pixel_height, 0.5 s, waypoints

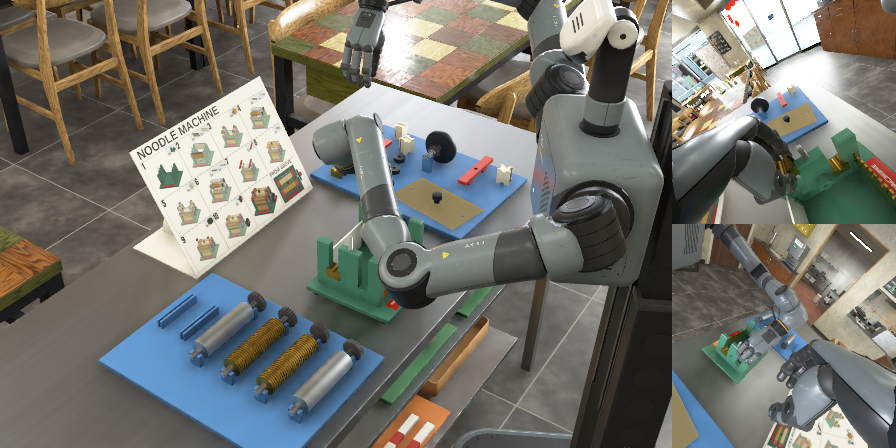R 69 828 1681, 1 100 0, -42 0 -91, 32, tips 16 23 124, 26 71 125, 6 71 125, -15 71 121. L 87 1029 1492, 11 99 -4, -54 3 -84, 19, tips 17 -30 123, 25 -65 125, 6 -65 125, -14 -61 121. Base. Camera 1172, 0 59 81, 100 0 0

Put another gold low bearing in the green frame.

R367074345500500500501t500500500i500500500m500500500r500500500 L376202139500500500486t501488497i500506499m500504499r500501500 B500500500
